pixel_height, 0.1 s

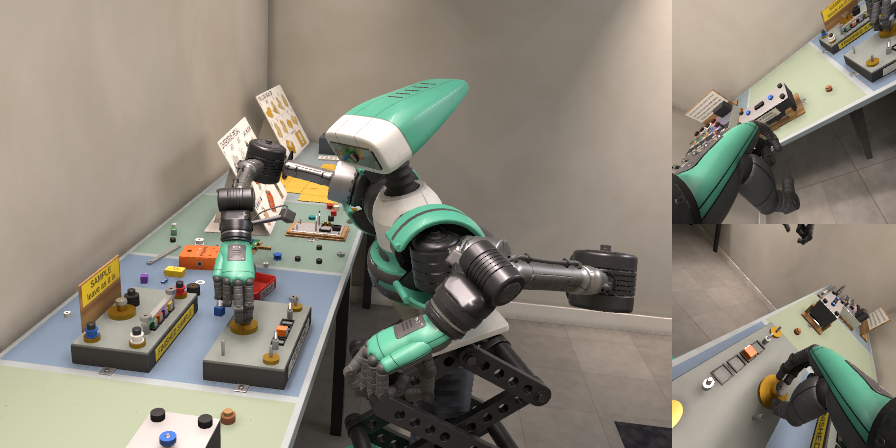R -150 586 1157, 0 100 1, 12 1 -99, 27, tips 14 26 124, 24 67 126, 6 67 125, -10 40 66, -21 39 59. L 93 496 739, -1 100 0, 100 1 2, 23, tips 16 -20 107, 17 -73 108, 6 -43 74, -10 -40 66, -22 -39 60. Base. Camera 663, 2 33 95, 100 -5 0

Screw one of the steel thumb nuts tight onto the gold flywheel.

R243311076500500500495t501504500i500495500m500496500r500500500l500500500 L389402167500500500499t499500500i500500500m500500500r500500500l500500500 B500500500
